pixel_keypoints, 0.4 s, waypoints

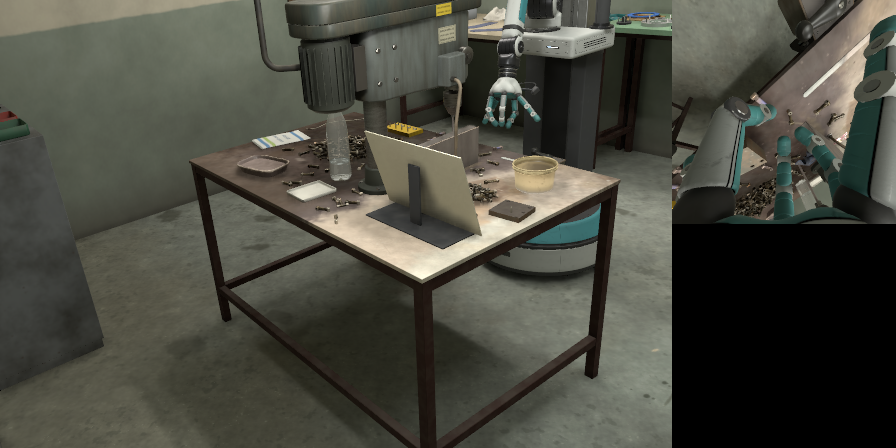R 562 -341 2103, -9 99 5, -82 -5 -57, 31, tips 0 -29 147, 113 -36 129, 13 18 147, -12 17 147, -113 -37 129. Base. Camera 728, -9 -90 -42

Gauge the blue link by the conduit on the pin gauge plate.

R666305496665359503662359502t500507500i500499500m498497500r501498500l500500501 B500500500
